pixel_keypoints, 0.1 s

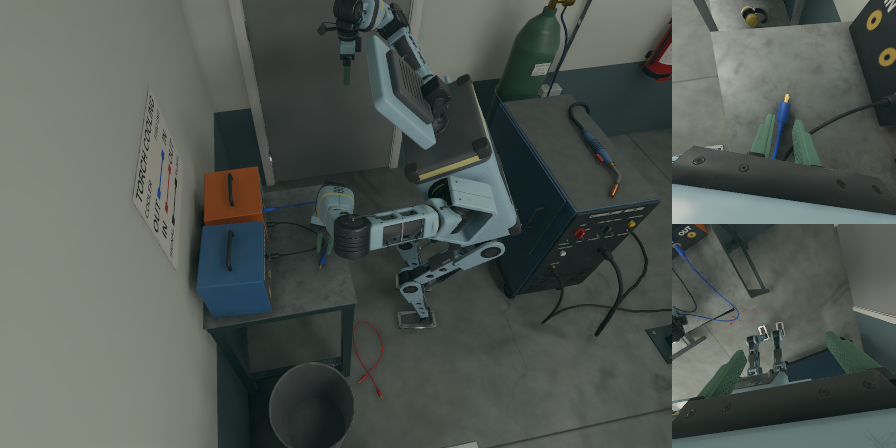R 37 -522 1405, 0 60 80, 3 -80 60, 110. L -42 89 1415, -16 93 32, -97 -21 14, 25. Base. Camera 2049, -1 -60 -80

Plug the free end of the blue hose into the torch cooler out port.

R511220500 L491497504480543504492547504 B500500500
